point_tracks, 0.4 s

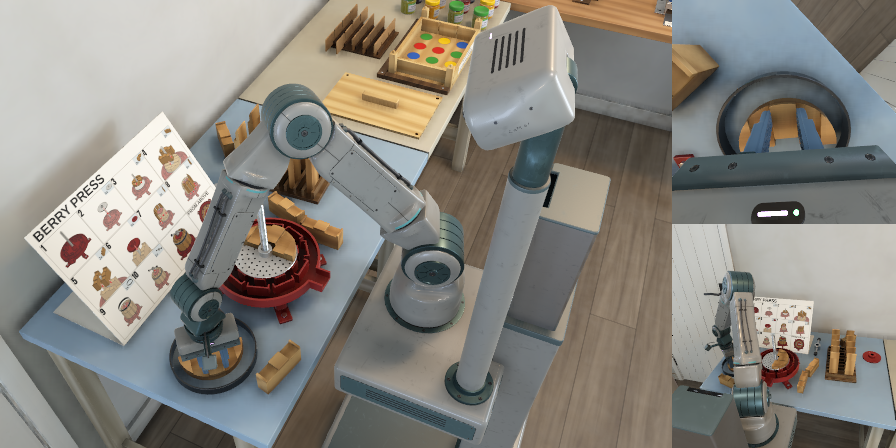R -240 276 1272, 0 68 73, -94 25 -23, 30. Base. Camera 1146, 0 -68 -73
0: (204.6, 328.6, 1.184)
1: (226.1, 358.8, 1.278)
2: (201.4, 366.4, 1.266)
base: (0.000, 0.000, 0.000)

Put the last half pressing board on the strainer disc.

0: (204.1, 325.2, 1.177)
1: (218.3, 358.1, 1.268)
2: (208.2, 361.1, 1.263)
